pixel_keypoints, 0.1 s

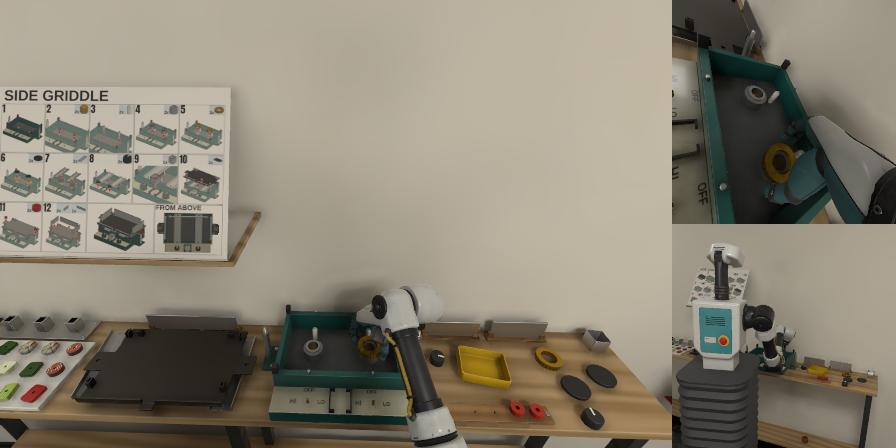R 81 297 735, 0 88 47, -68 -35 65, 69, tips 15 5 124, 24 88 125, 7 89 125, -10 40 66, -21 39 59. Base. Head -13 28. Camera 680, 0 -87 -49

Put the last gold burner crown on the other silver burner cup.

R536617491549691487520655496t500500500i500502500m500502500l500500500 B500500500
